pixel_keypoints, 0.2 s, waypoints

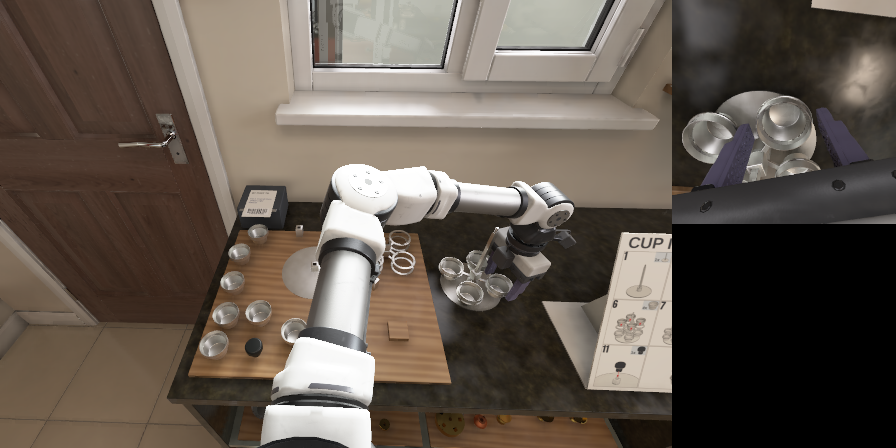R 370 130 719, 0 73 69, 29 66 -70, 64. Base. Head -15 43. Camera 636, 0 -73 -68

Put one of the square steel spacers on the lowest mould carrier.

R685529496 B500500500
